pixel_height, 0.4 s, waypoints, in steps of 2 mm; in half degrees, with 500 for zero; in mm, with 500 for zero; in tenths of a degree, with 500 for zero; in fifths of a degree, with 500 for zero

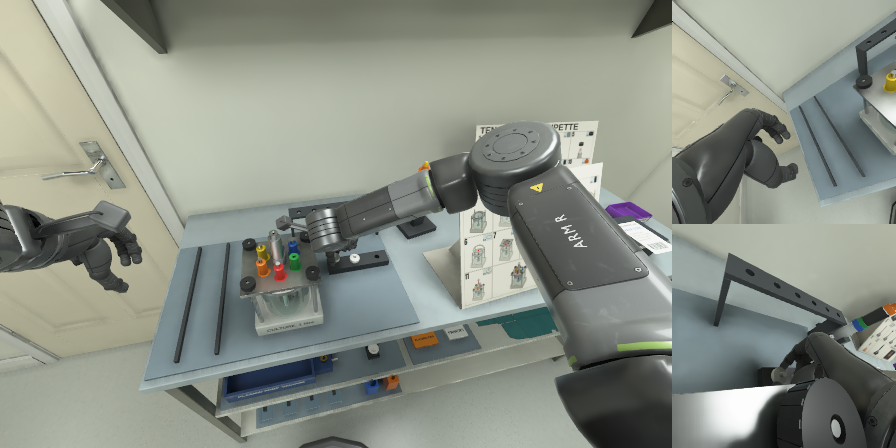R 2 542 457, 0 100 0, 30 0 95, 11, tips 15 28 124, 15 64 125, 7 44 66, -10 41 58, -22 41 52. L -335 349 260, 0 100 0, 30 0 -96, 40, tips 15 -19 124, 24 -74 126, 6 -74 125, -10 -40 66, -21 -39 59. Base. Head -13 41. Camera 1404, 1 68 73, 100 -1 0

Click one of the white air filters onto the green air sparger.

R330234476500500500489t501514496i502487496m500501498r500500500l500500499 L125270528500500500499t500500500i500500500m500500500r500499499l499500499 B500500500 E501500
